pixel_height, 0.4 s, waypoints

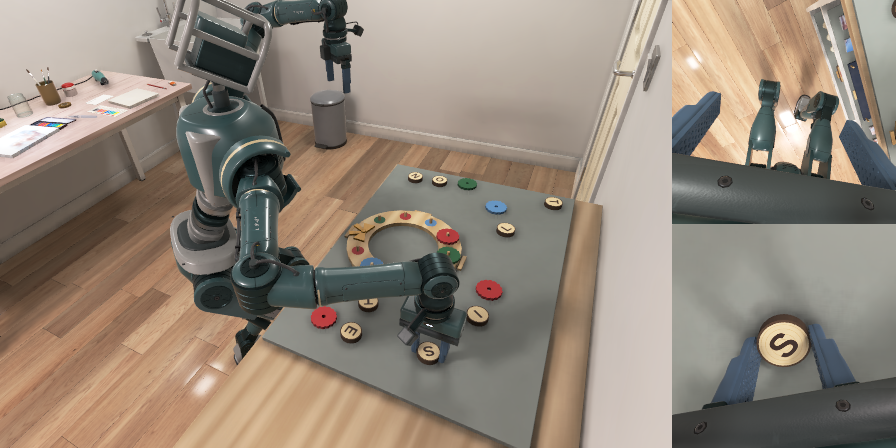R 134 731 514, 0 100 1, -88 0 47, 45. L -25 466 1290, 0 100 0, 40 0 -92, 110. Base. Camera 760, -4 62 79, 100 7 0

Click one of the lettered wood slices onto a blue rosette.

R430327075500492500492 B500500500
